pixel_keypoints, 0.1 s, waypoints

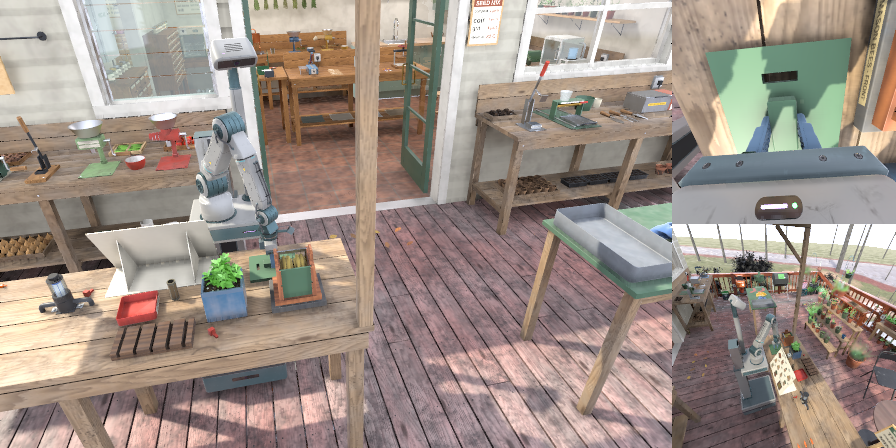R -260 157 1724, 4 86 51, 20 50 -84, 36. Base. Camera 1034, -3 -86 -51

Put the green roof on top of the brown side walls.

R433516499436549495437558501 B500500501
